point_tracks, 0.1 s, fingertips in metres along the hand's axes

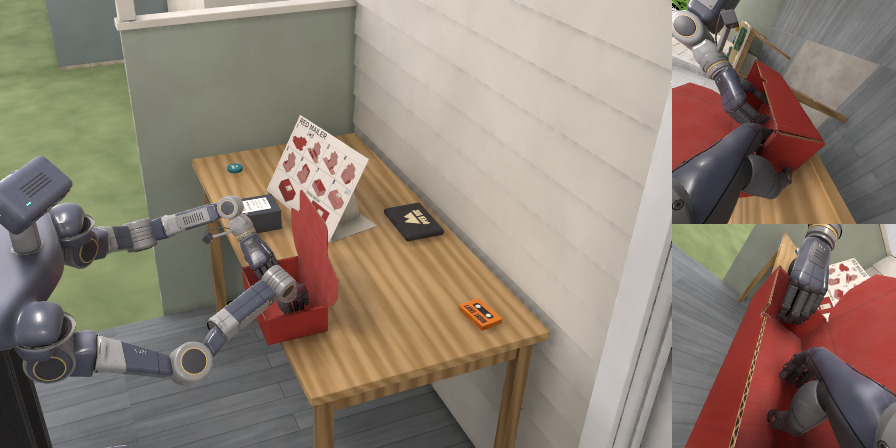R -121 256 2036, 21 81 54, -5 -55 84, 46, tips 15 16 125, 21 77 125, 4 77 125, -12 77 122, -28 79 109. L -210 163 2171, 32 72 61, -40 -48 78, 23, tips 14 -42 121, 21 -80 125, 4 -80 124, -12 -82 122, -28 -83 110. Base. Camera 2085, 0 -85 -52
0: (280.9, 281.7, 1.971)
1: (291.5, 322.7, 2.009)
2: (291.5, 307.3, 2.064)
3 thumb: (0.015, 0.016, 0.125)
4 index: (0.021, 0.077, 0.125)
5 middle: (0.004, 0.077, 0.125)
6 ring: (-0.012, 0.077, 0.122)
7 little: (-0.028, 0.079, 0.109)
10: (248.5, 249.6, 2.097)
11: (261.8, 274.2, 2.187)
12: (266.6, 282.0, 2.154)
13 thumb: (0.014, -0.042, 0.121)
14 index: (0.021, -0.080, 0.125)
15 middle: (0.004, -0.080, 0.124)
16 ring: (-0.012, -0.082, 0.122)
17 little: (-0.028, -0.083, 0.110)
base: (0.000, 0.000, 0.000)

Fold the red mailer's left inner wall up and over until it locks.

0: (282.0, 286.7, 1.976)
1: (292.2, 327.1, 2.016)
2: (292.1, 311.9, 2.069)
3 thumb: (0.017, 0.018, 0.125)
6 ring: (-0.013, 0.077, 0.122)
10: (249.3, 252.7, 2.099)
11: (263.4, 278.8, 2.182)
12: (266.3, 283.6, 2.162)
13 thumb: (0.021, -0.075, 0.102)
14 index: (0.020, -0.059, 0.121)
15 middle: (0.004, -0.070, 0.123)
16 ring: (-0.012, -0.075, 0.121)
17 little: (-0.028, -0.081, 0.110)
